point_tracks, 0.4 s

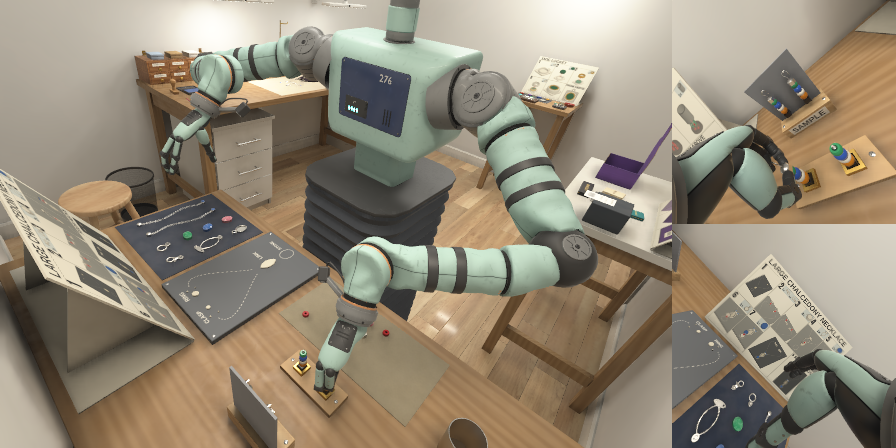R -318 -134 765, -10 81 57, -69 36 -63, 81, tips 13 -10 103, 18 89 104, 3 90 105. L -12 252 562, -9 81 57, 39 -50 77, 2, tips 15 -28 89, 16 -48 91, 5 -37 59. Base. Camera 582, 10 -81 -57
0: (183.6, 108.8, 0.696)
1: (212.4, 157.5, 0.797)
2: (169.3, 168.8, 0.733)
3: (0.013, -0.010, 0.103)
4: (0.018, 0.089, 0.104)
5: (0.003, 0.090, 0.105)
10: (334.8, 330.7, 0.493)
11: (330.5, 371.7, 0.571)
12: (325.2, 383.0, 0.554)
13: (0.015, -0.028, 0.089)
14: (0.016, -0.048, 0.091)
15: (0.005, -0.037, 0.059)
base: (0.000, 0.000, 0.000)

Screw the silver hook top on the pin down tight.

0: (183.6, 108.8, 0.696)
1: (212.4, 157.5, 0.796)
2: (169.4, 168.9, 0.733)
10: (334.2, 330.5, 0.494)
11: (332.8, 375.2, 0.566)
12: (321.3, 378.4, 0.559)
13: (0.016, -0.033, 0.088)
14: (0.016, -0.042, 0.088)
15: (0.005, -0.037, 0.056)
